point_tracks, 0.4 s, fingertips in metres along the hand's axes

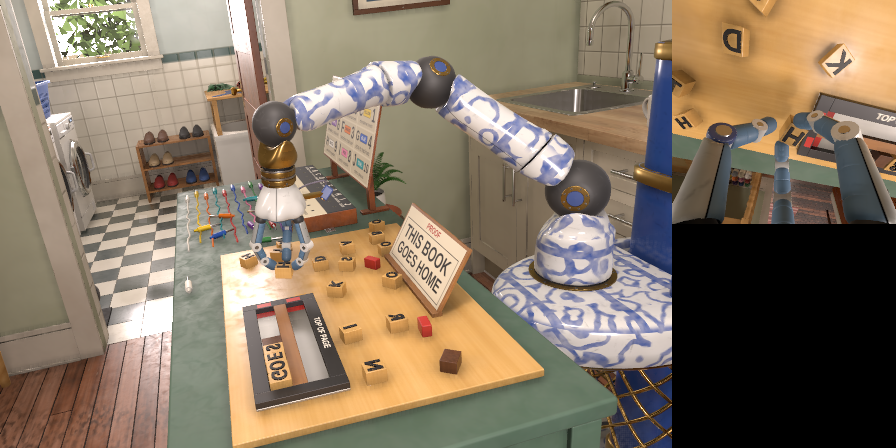R -94 66 997, 3 92 39, -7 39 -92, 26, tips 0 -18 145, 21 9 146, -21 9 146. Base. Camera 480, -11 -93 -35
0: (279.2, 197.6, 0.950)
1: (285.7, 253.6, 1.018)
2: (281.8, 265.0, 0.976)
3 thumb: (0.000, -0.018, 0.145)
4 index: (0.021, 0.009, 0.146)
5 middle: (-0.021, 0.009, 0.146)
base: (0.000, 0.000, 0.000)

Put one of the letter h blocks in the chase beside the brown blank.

0: (266.3, 221.8, 0.846)
1: (267.8, 286.6, 0.902)
2: (268.6, 295.5, 0.873)
4 index: (0.014, 0.008, 0.144)
5 middle: (-0.014, 0.008, 0.144)
